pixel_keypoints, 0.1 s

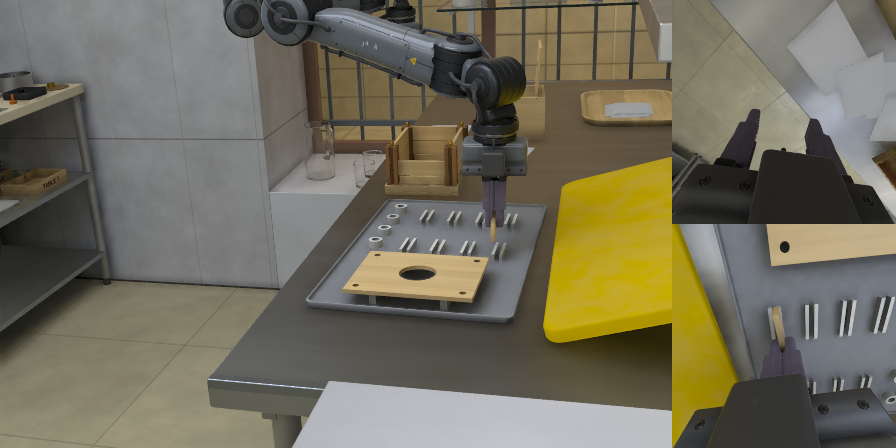R 244 -10 1333, 6 94 33, -97 -2 23, 5. L 162 -358 2067, 7 94 35, 40 29 -87, 56. Base. Camera 523, -7 -94 -34

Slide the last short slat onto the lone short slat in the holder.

R646342528650454527638454523 L564200500 B500500500
